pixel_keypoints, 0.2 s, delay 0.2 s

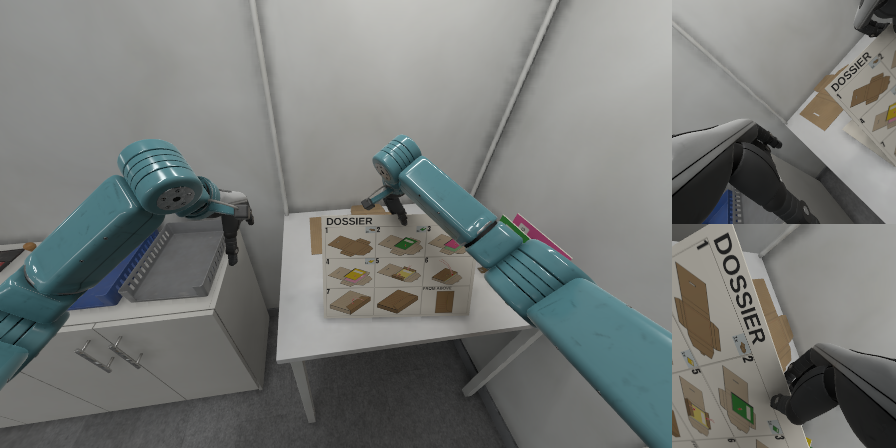R 173 -10 623, 47 75 46, -16 -44 88, 0, tips 15 39 123, 21 50 124, 3 51 124. L -193 28 491, 0 77 64, -1 64 -77, 71, tips 15 12 123, 16 -104 124, 6 -43 75. Base. Camera 1498, 0 -77 -64

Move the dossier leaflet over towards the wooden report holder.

R549418465568480468565475469t505531483i498477487m502490494 L389444500398545494413497504t500500500i500499500m500499500
